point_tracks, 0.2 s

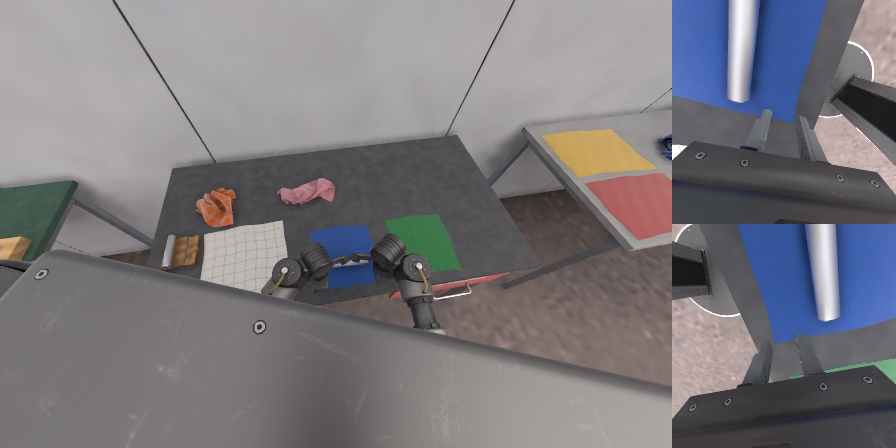R 142 177 790, 0 50 87, -11 -86 50, 34. L -53 201 777, -1 50 86, 14 86 -50, 36. Base. Head 12 60. Camera 1623, 0 -50 -87
0: (381.3, 261.1, 0.686)
1: (376.9, 280.7, 0.776)
2: (373.9, 265.8, 0.803)
10: (317.6, 269.7, 0.674)
11: (320.6, 288.9, 0.763)
12: (318.8, 273.2, 0.791)
base: (0.000, 0.000, 0.000)
head: (0.210, 1.048)

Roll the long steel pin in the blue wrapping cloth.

0: (380.8, 262.0, 0.693)
1: (376.8, 281.3, 0.783)
2: (373.3, 266.6, 0.810)
10: (317.8, 270.7, 0.679)
11: (320.7, 289.7, 0.769)
12: (318.9, 274.0, 0.797)
